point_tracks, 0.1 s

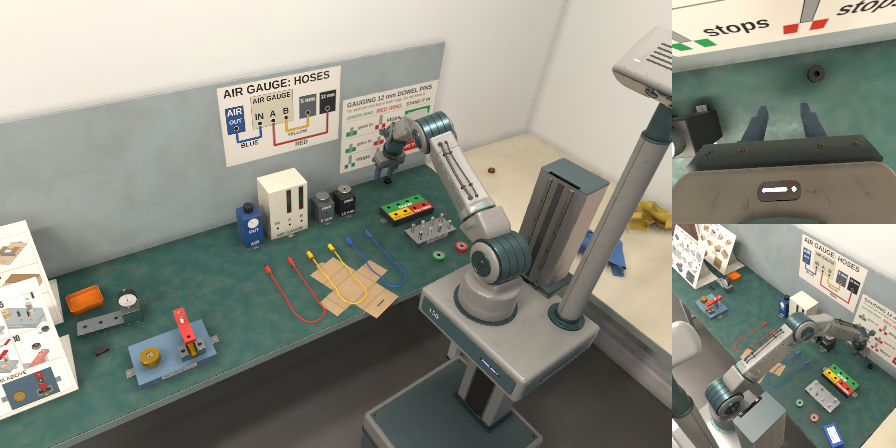R 178 -186 1847, -16 56 81, 89 -27 36, 46. Base. Camera 1908, 3 -77 -63
0: (389.9, 152.5, 1.749)
1: (374.4, 176.0, 1.835)
2: (389.4, 172.0, 1.859)
base: (0.000, 0.000, 0.000)

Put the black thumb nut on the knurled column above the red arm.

0: (394.6, 149.0, 1.794)
1: (378.4, 170.9, 1.882)
2: (393.0, 167.1, 1.906)
